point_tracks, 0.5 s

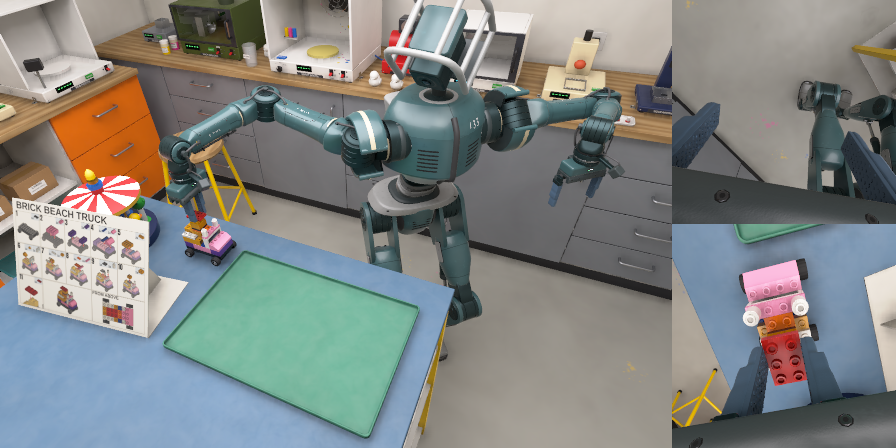R -393 -30 1214, 6 76 65, -42 61 -67, 31. L 658 -75 1194, 6 76 65, -96 21 -16, 110. Base. Camera 906, -5 -75 -66
0: (184.4, 177.5, 1.136)
1: (202.1, 207.3, 1.231)
2: (190.6, 217.8, 1.197)
10: (584.6, 159.5, 1.116)
11: (550.1, 200.8, 1.184)
12: (590.8, 191.4, 1.205)
base: (0.000, 0.000, 0.000)

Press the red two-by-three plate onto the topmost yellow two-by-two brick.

0: (182.3, 178.1, 1.145)
1: (198.5, 208.6, 1.237)
2: (189.6, 216.8, 1.210)
10: (584.6, 159.5, 1.116)
11: (550.1, 200.9, 1.183)
12: (590.8, 191.5, 1.205)
